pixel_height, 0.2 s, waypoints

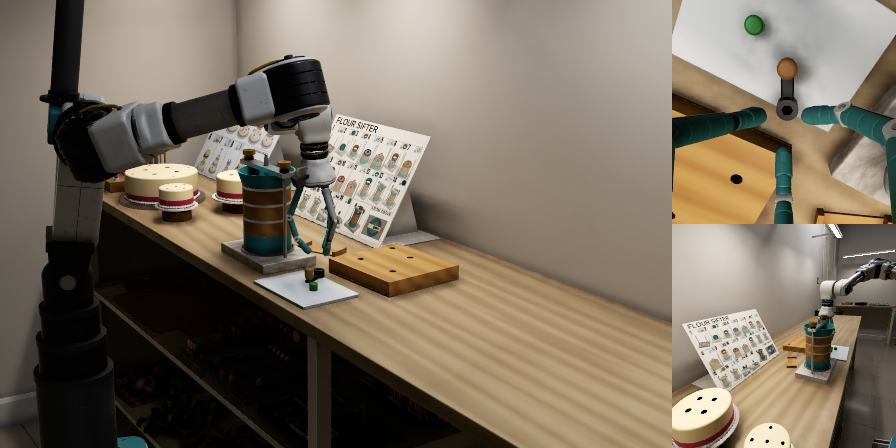R -34 600 1993, 5 100 3, -54 0 84, 35, tips 0 -24 199, 21 12 200, -21 12 199. Base. Camera 674, 0 26 96, 100 0 0

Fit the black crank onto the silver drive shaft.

R319253061500500500501t500500500i500500500m501500500 B500500500
